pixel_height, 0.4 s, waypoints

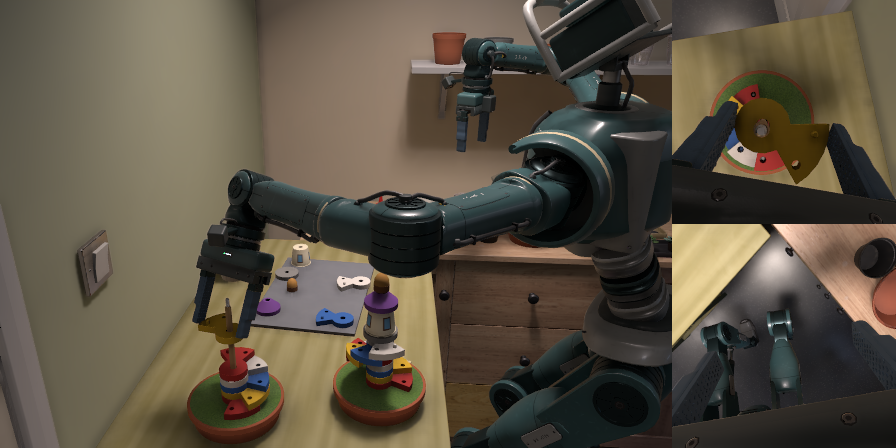R 328 351 1380, 0 100 0, 59 0 81, 110. L -182 480 773, -24 88 -41, -86 0 50, 76. Base. Camera 649, 0 38 93, 100 1 0

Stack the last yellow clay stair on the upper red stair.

R471141298 L223347123500502501491 B500500500
